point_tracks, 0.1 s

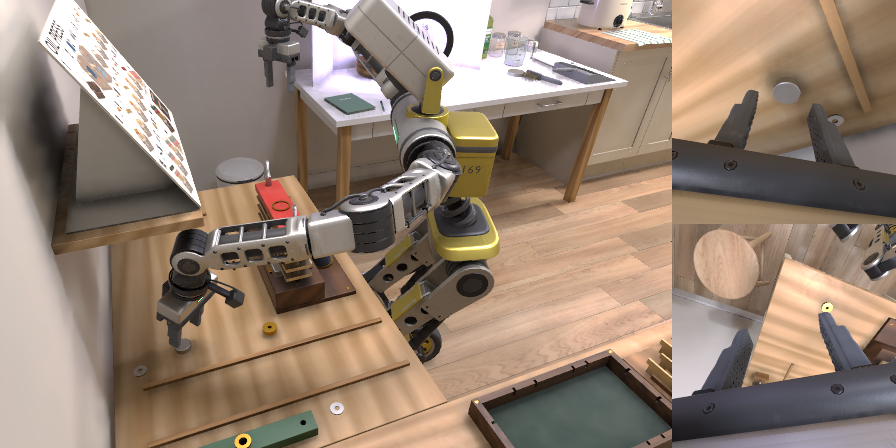R -157 -392 1363, -2 83 56, 82 33 -47, 67. L -286 201 918, -25 74 62, -40 51 -76, 50. Base. Camera 1539, 2 -83 -56
0: (277.3, 39.7, 1.296)
1: (267.7, 81.0, 1.383)
2: (291.2, 87.1, 1.343)
10: (188.1, 287.1, 0.844)
11: (172.3, 341.7, 0.892)
12: (195.9, 316.7, 0.945)
base: (0.000, 0.000, 0.000)

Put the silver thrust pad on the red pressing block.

10: (185.6, 286.5, 0.844)
11: (169.6, 341.1, 0.892)
12: (193.2, 316.2, 0.946)
